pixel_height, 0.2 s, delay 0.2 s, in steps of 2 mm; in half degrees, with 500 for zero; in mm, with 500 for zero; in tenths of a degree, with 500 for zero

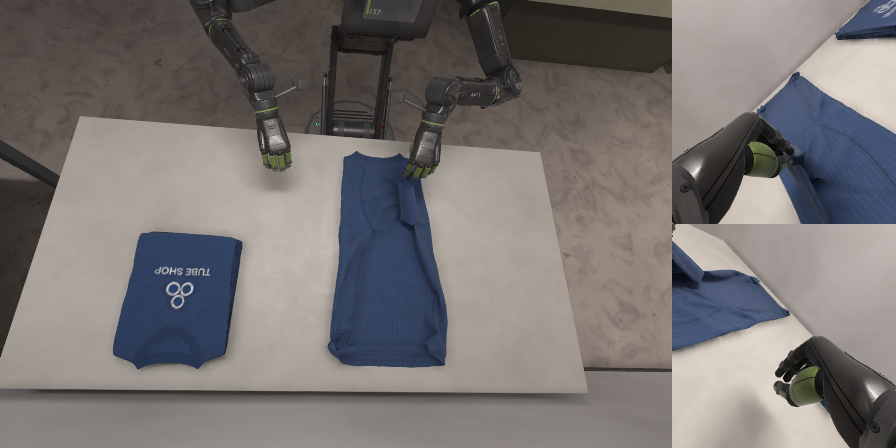R -68 799 437, 7 98 -21, 31 -22 -93, 4, tips 15 37 124, 21 56 125, 4 56 125, -12 57 121, -28 59 109. L 285 783 416, -2 99 -16, 17 17 97, 0, tips 13 -41 124, 22 -53 126, 4 -46 125, -13 -47 121, -27 -49 109. Base. Camera 1740, 9 95 31, 100 -10 0

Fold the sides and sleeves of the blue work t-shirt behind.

R283161471t500500500i500500500m500500500r500500500l500500500 L406171478t503483493i498515494m501503498r500500500l500499500 B500500500
